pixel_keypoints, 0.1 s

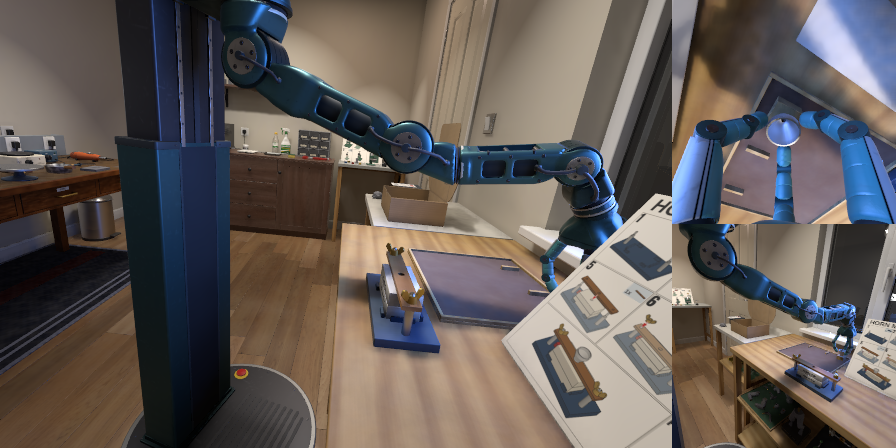R 434 128 585, -9 95 29, -99 -10 2, 43, tips 0 -30 153, 26 15 153, -26 15 153. Base. Camera 309, 9 -95 -29

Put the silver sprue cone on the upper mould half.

R754510500747605500719599500t500505499i493496498m507496498 B500500500
